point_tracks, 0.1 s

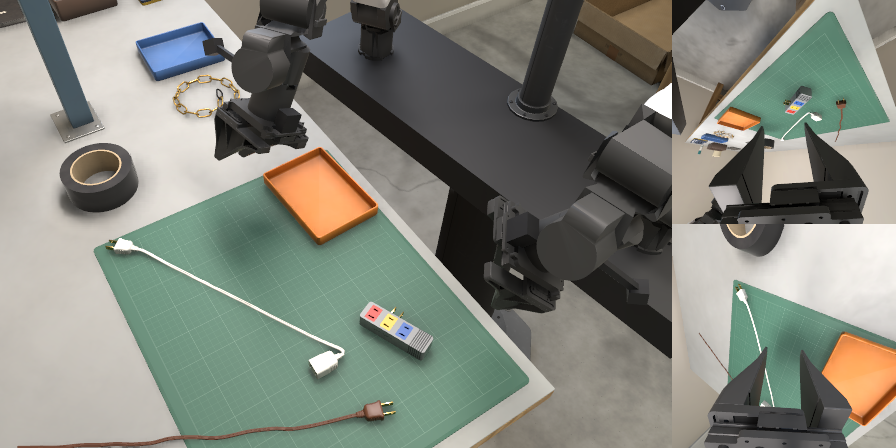R -157 -110 940, -35 80 49, 64 -18 74, 44. L 206 75 776, -59 33 73, -17 84 -51, 54. Camera 783, 1 -63 -77
0: (252.8, 76.9, 0.881)
1: (213.6, 151.8, 0.916)
2: (246.3, 147.9, 0.964)
10: (586.9, 255.3, 0.688)
11: (499.9, 310.5, 0.757)
12: (501.9, 257.4, 0.795)

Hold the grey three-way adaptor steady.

0: (231.2, 97.8, 0.871)
1: (191.3, 171.0, 0.910)
2: (221.5, 162.1, 0.960)
10: (568.5, 272.8, 0.688)
11: (481.3, 321.5, 0.761)
12: (489.7, 269.6, 0.799)
